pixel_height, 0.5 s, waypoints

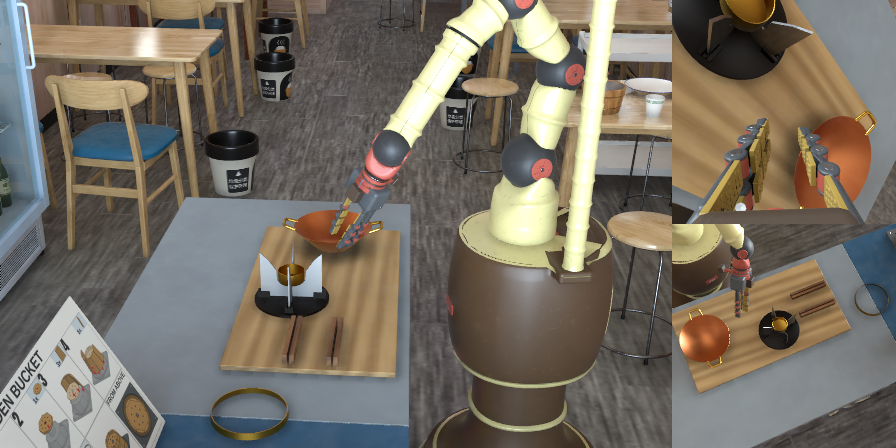R 15 926 1961, -39 88 28, -57 -47 68, 34. Camera 1052, 0 42 91, 100 0 0

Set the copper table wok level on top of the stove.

R366232094532507513500
